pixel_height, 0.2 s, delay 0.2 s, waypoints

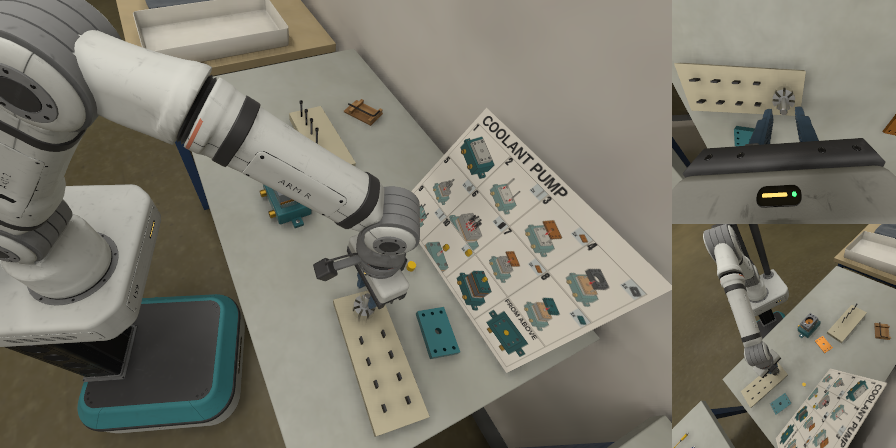R 91 580 249, 1 100 0, -43 0 90, 32. Base. Camera 693, 5 83 56, 100 -5 0

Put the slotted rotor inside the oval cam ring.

R366297087500500499500 B500500500
